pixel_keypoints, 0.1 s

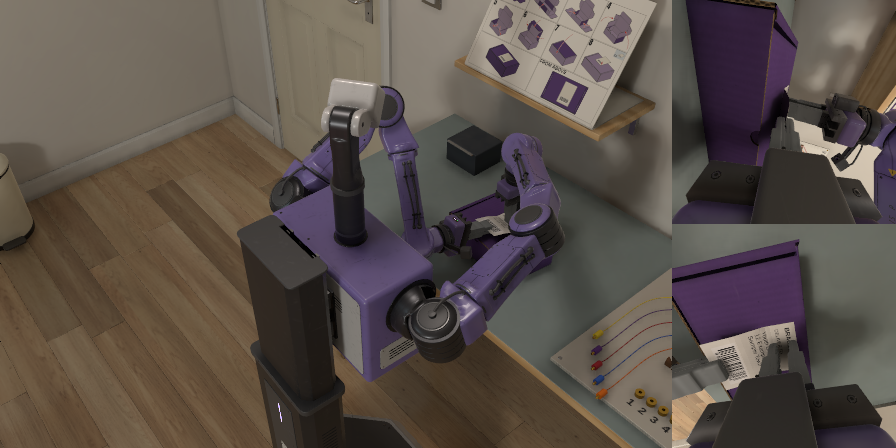R 452 -16 1898, 6 75 66, 87 -36 33, 15. L 373 8 1864, 86 -19 47, 13 -81 -57, 0. Base. Camera 2125, -6 -75 -65

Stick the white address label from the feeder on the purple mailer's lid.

R680436502669496501682486502 L609518500648496498645512502 B500500500
